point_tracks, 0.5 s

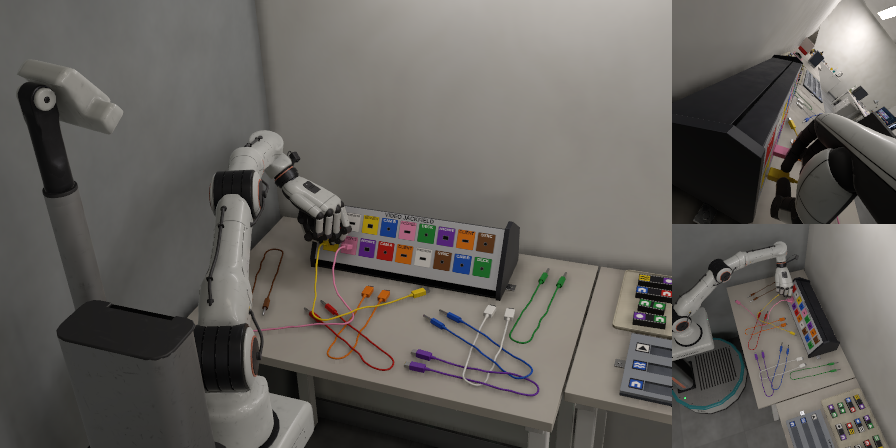R -23 55 2128, 10 92 37, 89 8 -45, 1, tips 23 50 154, 26 81 157, 9 64 89, -14 61 79, -31 59 72. Base. Camera 1178, -7 -87 -50
0: (321.0, 200.8, 2.083)
1: (322.5, 243.8, 2.133)
2: (329.8, 244.6, 2.123)
3: (0.023, 0.050, 0.154)
4: (0.026, 0.081, 0.157)
5: (0.009, 0.064, 0.089)
6: (-0.014, 0.061, 0.079)
7: (-0.031, 0.059, 0.072)
base: (0.000, 0.000, 0.000)

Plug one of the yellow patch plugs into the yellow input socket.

0: (320.5, 201.7, 2.079)
1: (320.7, 244.6, 2.130)
2: (330.2, 245.7, 2.118)
3: (0.023, 0.045, 0.155)
4: (0.025, 0.087, 0.158)
5: (0.009, 0.063, 0.090)
